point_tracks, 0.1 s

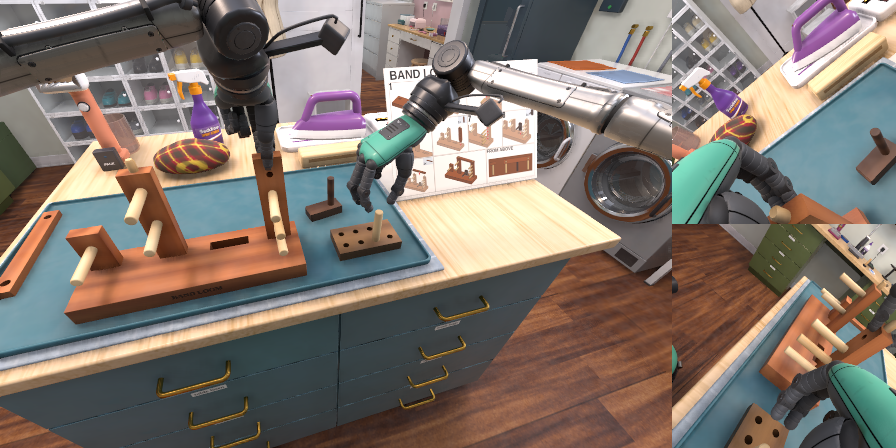R 74 -41 507, -4 78 63, -94 19 -29, 31, tips 15 24 124, 24 70 125, 6 70 126, -10 40 66, -22 39 60. L -108 -106 460, 0 76 65, 27 62 -73, 13, tips 14 -31 124, 22 -59 125, 6 -59 125, -10 -43 56, -22 -42 51. Base. Head -4 33. Camera 416, 1 -76 -65
0: (388.7, 131.2, 0.431)
1: (391.4, 196.5, 0.514)
2: (364.7, 201.5, 0.499)
3: (0.015, 0.024, 0.124)
4: (0.024, 0.070, 0.125)
5: (0.006, 0.070, 0.126)
6: (-0.010, 0.040, 0.066)
7: (-0.022, 0.039, 0.060)
10: (252.4, 70.5, 0.382)
11: (267.2, 159.8, 0.448)
12: (265.2, 150.1, 0.472)
13: (0.014, -0.031, 0.124)
14: (0.022, -0.059, 0.125)
15: (0.006, -0.059, 0.125)
16: (-0.010, -0.043, 0.056)
17: (-0.022, -0.042, 0.051)
base: (0.000, 0.000, 0.000)
head: (-0.067, 0.577)

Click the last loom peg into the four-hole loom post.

0: (389.4, 130.3, 0.442)
1: (393.9, 196.7, 0.519)
2: (367.5, 201.4, 0.505)
5: (0.006, 0.071, 0.126)
7: (-0.021, 0.039, 0.060)
10: (252.3, 70.8, 0.382)
11: (266.7, 158.1, 0.452)
12: (265.6, 152.2, 0.467)
13: (0.021, -0.072, 0.104)
14: (0.019, -0.034, 0.112)
15: (0.005, -0.039, 0.114)
16: (-0.011, -0.043, 0.055)
17: (-0.021, -0.041, 0.052)
